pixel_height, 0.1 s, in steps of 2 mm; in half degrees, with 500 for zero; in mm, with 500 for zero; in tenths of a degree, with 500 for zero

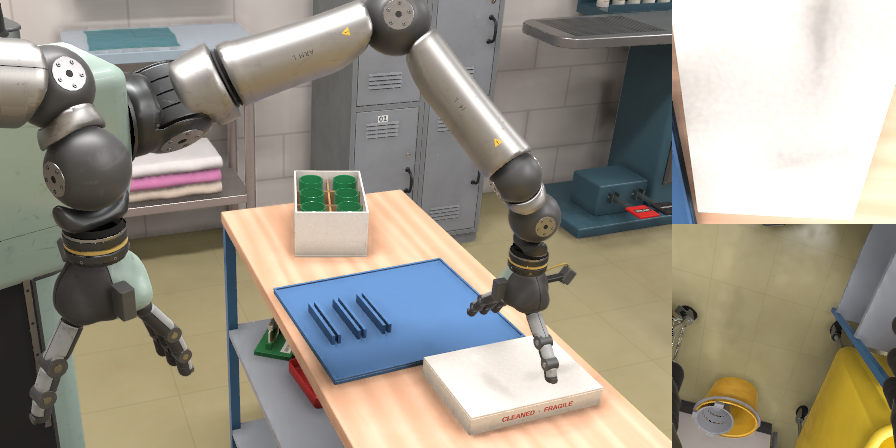R -216 517 682, 0 100 0, 75 0 66, 126, tips 0 -75 145, 23 74 147, 0 74 147, -23 74 147. L 311 746 1092, 0 100 0, 35 0 -94, 126, tips 0 100 127, 23 -101 130, 0 -101 129, -23 -102 129. Base. Camera 1569, 1 44 90, 100 -3 0

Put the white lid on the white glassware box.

R110377526 Lt500502498i500499499m500500500r500500500 B500500500
